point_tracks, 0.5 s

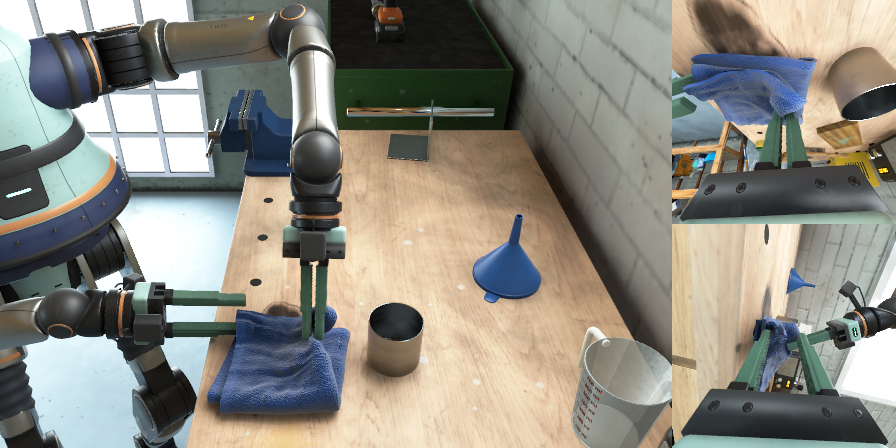R -141 128 858, 98 3 18, 12 -86 -50, 40. L -30 141 809, -2 100 8, 100 2 -3, 5. Camera 652, 0 -81 -58
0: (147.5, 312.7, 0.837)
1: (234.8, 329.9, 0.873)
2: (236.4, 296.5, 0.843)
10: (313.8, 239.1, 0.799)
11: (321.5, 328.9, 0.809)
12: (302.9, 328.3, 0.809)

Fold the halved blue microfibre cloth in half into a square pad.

0: (156.1, 312.2, 0.832)
1: (243.2, 330.2, 0.870)
2: (245.7, 297.4, 0.839)
10: (313.9, 239.3, 0.799)
11: (319.8, 329.1, 0.808)
12: (304.8, 328.7, 0.809)
